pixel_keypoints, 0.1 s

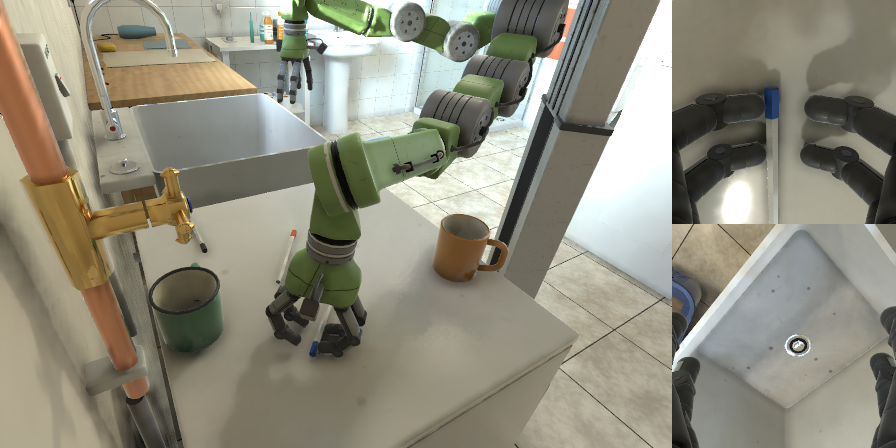R -116 -384 1110, -4 83 56, -27 53 -80, 126, tips 18 -74 147, 18 74 147, -18 74 147, -18 -74 147. L -34 162 541, -17 86 49, -96 -26 12, 23, tips 18 20 131, 18 -19 131, -18 -19 131, -18 19 131. Camera 1291, 5 -83 -56

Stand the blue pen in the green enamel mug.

R459234500468292500450311500 L489571503460664503492678502t500500500i500500500m500500500r500500500
